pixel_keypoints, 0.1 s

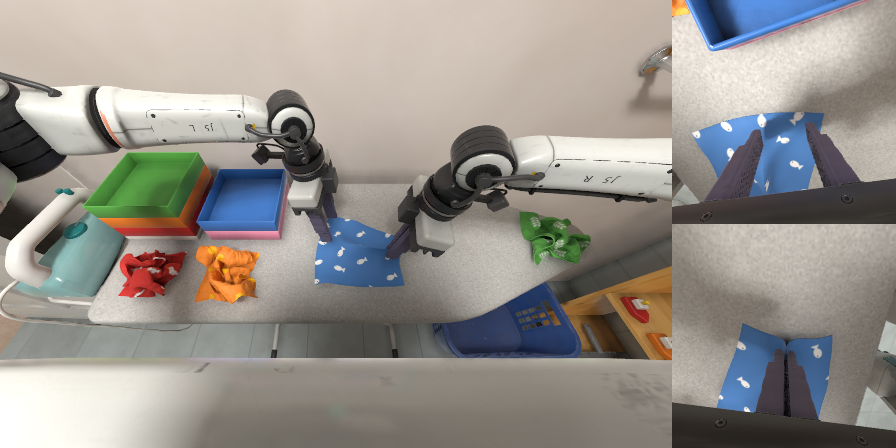R 123 60 485, -20 54 82, -14 81 -57, 3. L -17 3 521, 19 59 79, 16 -81 56, 57. Base. Head 0 55. Camera 1345, 0 -57 -82

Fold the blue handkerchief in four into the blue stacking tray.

R584494500555535496555544504 L471456474490491476485529482 B500500500 E500500
